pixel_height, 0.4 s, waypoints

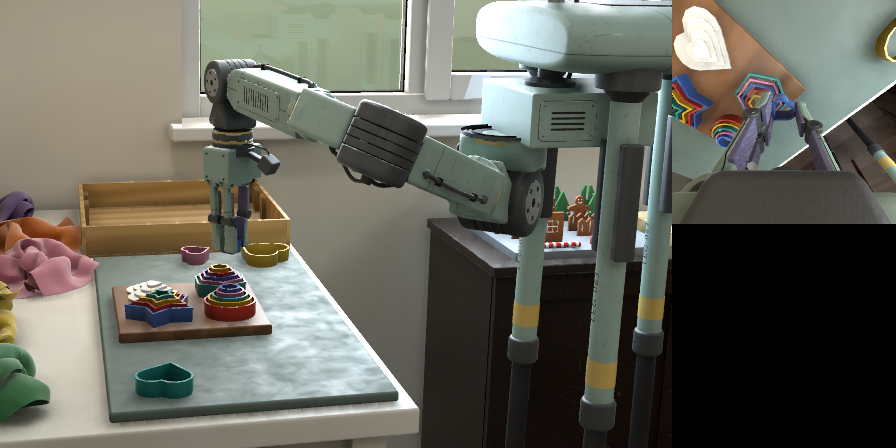R -153 436 1650, 0 100 0, 57 0 82, 28. Base. Camera 547, 1 24 97, 100 -2 0

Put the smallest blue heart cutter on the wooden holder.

R202239110499428501494 B500500500
